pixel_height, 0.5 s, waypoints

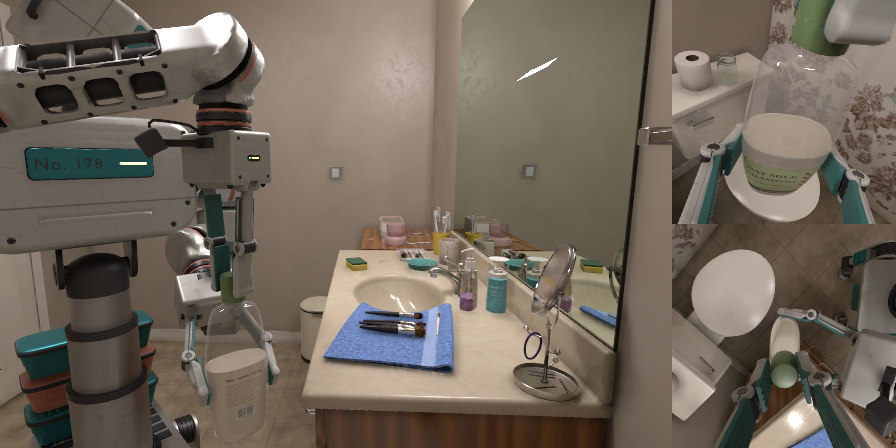R -133 143 481, 0 100 0, -81 0 59, 29. L -131 281 482, 45 50 -74, -86 0 -52, 79. Camera 428, 0 15 99, 100 1 0

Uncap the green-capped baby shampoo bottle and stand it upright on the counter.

R229274289500355501471 L237378147500499500491
